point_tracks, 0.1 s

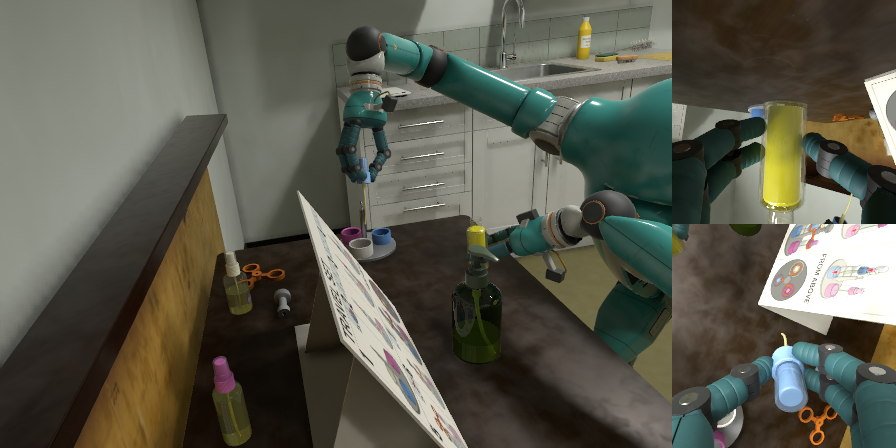R 54 -94 909, 0 100 2, -81 1 -59, 13, tips 0 -15 144, 12 14 145, -12 17 147. L 265 50 891, -53 27 81, -75 31 -59, 28, tips 0 23 144, 12 -22 146, -12 -22 146. Base. Camera 527, -11 -91 -39
0: (364.4, 107.7, 0.907)
1: (371.0, 173.0, 0.919)
2: (357.1, 172.1, 0.899)
3: (0.000, -0.015, 0.144)
4: (0.012, 0.014, 0.145)
5: (-0.012, 0.017, 0.147)
10: (537.2, 234.3, 0.794)
11: (472.9, 255.3, 0.877)
12: (487.9, 246.3, 0.905)
13: (0.000, 0.023, 0.144)
14: (0.012, -0.022, 0.146)
15: (-0.012, -0.022, 0.146)
base: (0.000, 0.000, 0.000)

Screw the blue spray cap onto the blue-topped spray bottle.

0: (380.2, 103.2, 0.896)
1: (383.1, 168.7, 0.924)
2: (375.8, 169.3, 0.911)
3: (0.000, 0.012, 0.129)
4: (0.012, -0.008, 0.134)
5: (-0.012, -0.007, 0.136)
10: (514.9, 236.6, 0.826)
11: (456.7, 250.6, 0.916)
12: (467.6, 244.6, 0.935)
13: (0.000, -0.008, 0.129)
14: (0.012, 0.003, 0.136)
15: (-0.012, 0.004, 0.136)
